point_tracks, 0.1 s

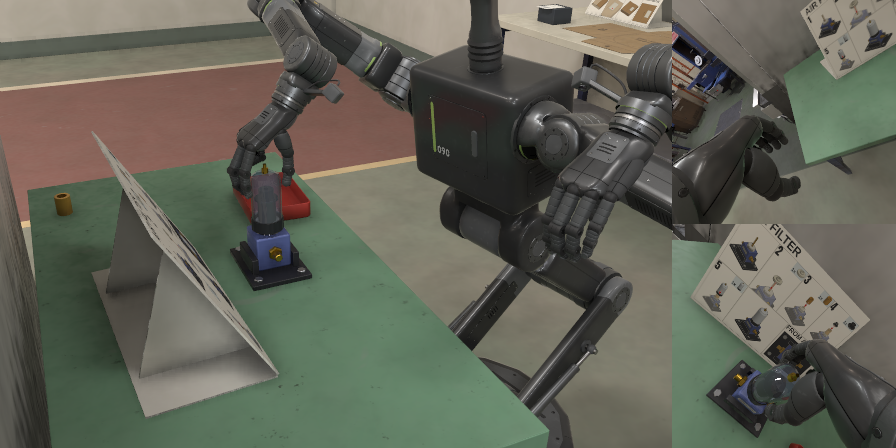R -121 -70 1216, 1 89 45, -84 26 -49, 63, tips 16 8 125, 23 86 126, 6 86 126, -10 41 60, -22 41 54. L 299 17 870, 0 89 46, 82 -26 51, 52, tips 15 -13 124, 21 -80 125, 4 -80 125, -12 -81 122, -28 -83 109. Base. Camera 652, 0 -89 -45
0: (261.6, 117.1, 1.161)
1: (286.1, 177.8, 1.236)
2: (244.0, 188.6, 1.196)
3: (0.016, 0.008, 0.125)
4: (0.023, 0.086, 0.126)
5: (0.006, 0.086, 0.126)
6: (-0.010, 0.041, 0.060)
7: (-0.022, 0.041, 0.054)
10: (590.3, 146.3, 0.815)
11: (592.7, 229.0, 0.888)
12: (555.5, 244.7, 0.851)
13: (0.015, -0.013, 0.124)
14: (0.021, -0.080, 0.125)
15: (0.004, -0.080, 0.125)
16: (-0.012, -0.081, 0.122)
17: (-0.028, -0.083, 0.109)
base: (0.000, 0.000, 0.000)

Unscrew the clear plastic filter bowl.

0: (260.8, 117.0, 1.161)
1: (288.3, 182.6, 1.217)
2: (240.9, 183.5, 1.215)
3: (0.015, 0.008, 0.125)
5: (0.006, 0.086, 0.125)
6: (-0.010, 0.040, 0.064)
7: (-0.022, 0.039, 0.058)
10: (590.0, 146.3, 0.815)
11: (592.6, 229.1, 0.888)
12: (555.2, 244.8, 0.851)
16: (-0.012, -0.080, 0.122)
